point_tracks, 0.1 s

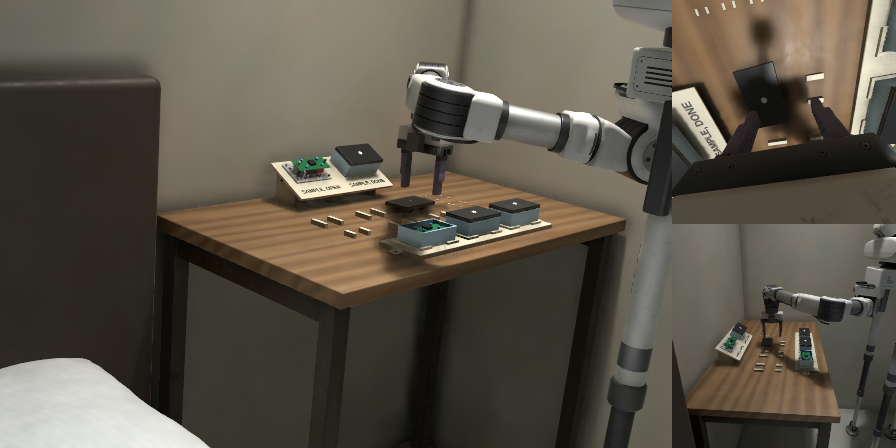R 179 -81 1922, -7 96 26, 75 22 -63, 72. Base. Camera 480, 9 -96 -27
0: (425.4, 127.8, 1.892)
1: (402.7, 180.2, 1.951)
2: (438.0, 188.6, 1.894)
base: (0.000, 0.000, 0.000)

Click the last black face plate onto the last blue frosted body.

0: (417.2, 131.1, 1.916)
1: (394.4, 182.3, 1.977)
2: (429.1, 191.2, 1.920)
